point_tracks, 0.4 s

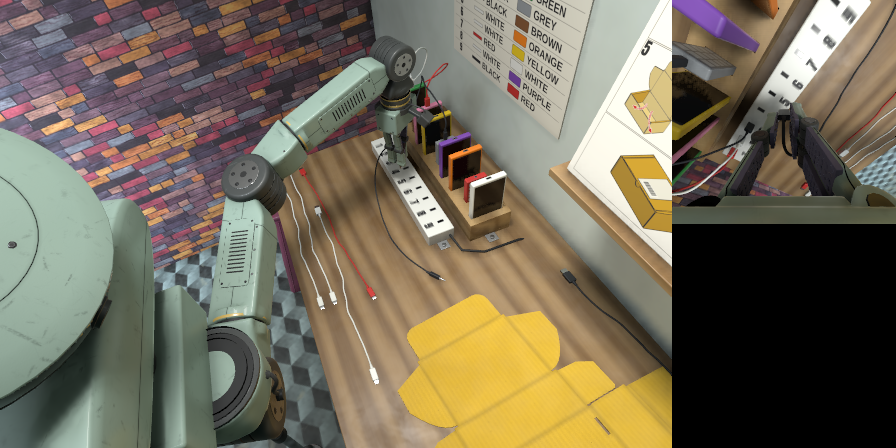R 152 -166 991, 18 63 76, -60 68 -42, 14. Base. Camera 798, -20 -63 -75
0: (395.5, 111.5, 0.900)
1: (402.7, 148.9, 0.998)
2: (394.9, 157.7, 0.984)
base: (0.000, 0.000, 0.000)

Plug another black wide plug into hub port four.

0: (400.8, 107.3, 0.927)
1: (408.7, 145.5, 1.021)
2: (399.2, 149.2, 1.019)
